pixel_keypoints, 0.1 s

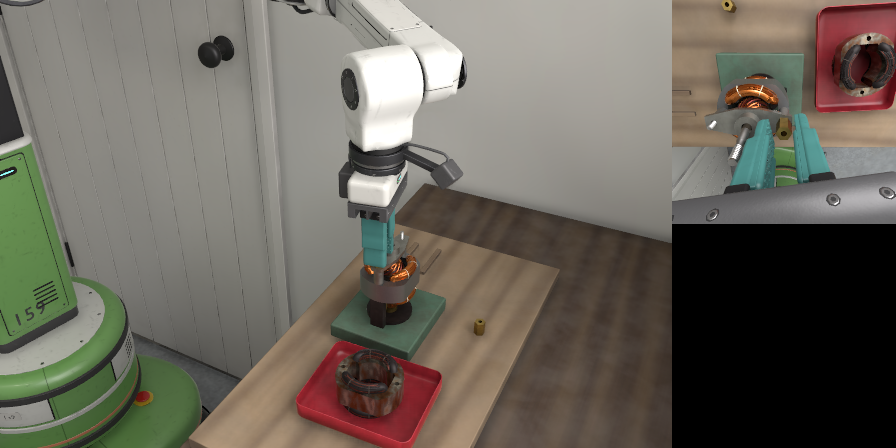R 54 33 888, 3 84 54, -33 52 -79, 22. Camera 677, -3 -84 -54

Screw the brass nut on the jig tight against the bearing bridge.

R541413500547522503536552497
